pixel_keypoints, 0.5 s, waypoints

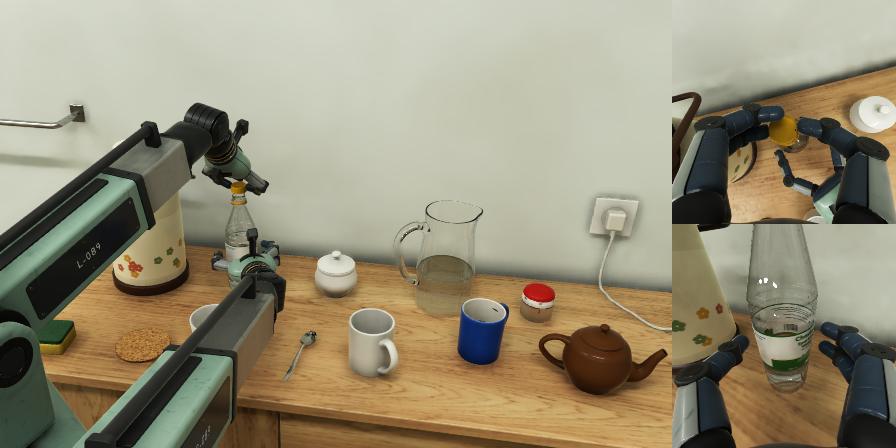R -192 60 1374, -30 -24 92, 95 -12 28, 79, tips 0 -48 146, 12 48 147, -12 48 147. L -188 -77 1332, 11 35 93, 90 36 -24, 19, tips 0 22 129, 12 -8 132, -12 -22 131. Camera 779, 2 -89 -46

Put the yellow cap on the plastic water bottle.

R416566508381545507430534508t500500500i500501500m500501500 L390405502411448503400442500t500497499i500502499m500504499
